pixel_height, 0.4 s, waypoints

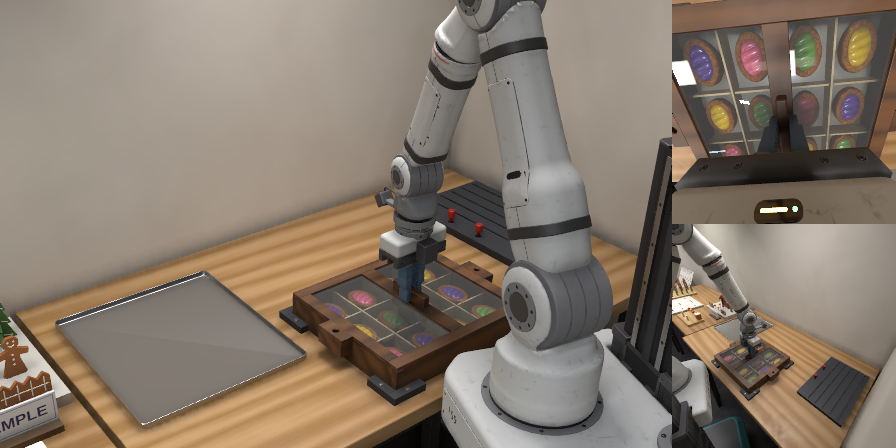R 137 803 1302, 0 100 0, 79 0 62, 14. Base. Camera 869, 1 46 89, 100 -1 0

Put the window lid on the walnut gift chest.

R409293061500500501513 B500500500
